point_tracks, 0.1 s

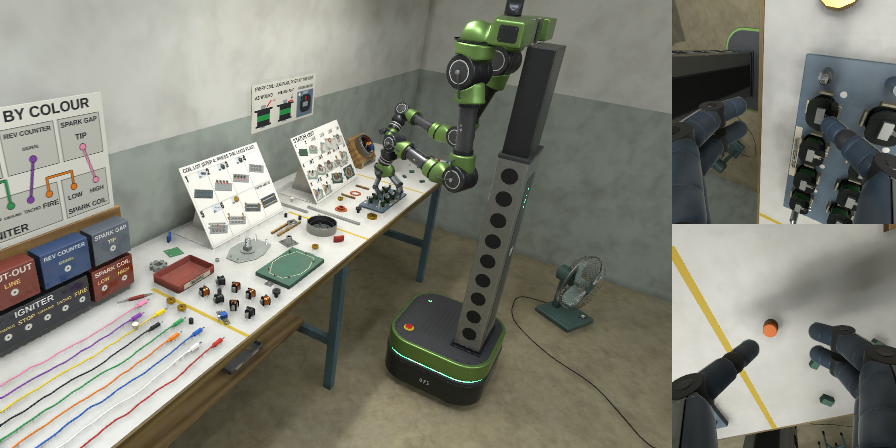R 268 -339 2576, -9 89 44, 68 -27 68, 44, tips 0 -31 145, 12 30 147, -12 31 147. L 231 -122 2190, 21 94 27, -84 3 55, 66, tips 0 42 145, 12 -41 147, -12 -40 146. Base. Camera 914, 9 -89 -45
0: (391.0, 133.4, 2.523)
1: (383.8, 157.4, 2.554)
2: (391.5, 155.1, 2.598)
3: (0.000, -0.031, 0.145)
4: (0.012, 0.030, 0.147)
5: (-0.012, 0.031, 0.147)
10: (383.2, 167.9, 2.157)
11: (379.6, 195.4, 2.213)
12: (397.4, 194.2, 2.166)
13: (0.000, 0.042, 0.145)
14: (0.012, -0.041, 0.147)
15: (-0.012, -0.040, 0.146)
base: (0.000, 0.000, 0.000)

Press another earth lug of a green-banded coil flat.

0: (390.9, 133.4, 2.523)
1: (383.8, 157.4, 2.555)
2: (391.4, 155.2, 2.599)
10: (382.5, 169.9, 2.161)
11: (378.9, 197.3, 2.218)
12: (396.7, 196.2, 2.171)
13: (0.000, 0.043, 0.145)
15: (-0.012, -0.041, 0.146)
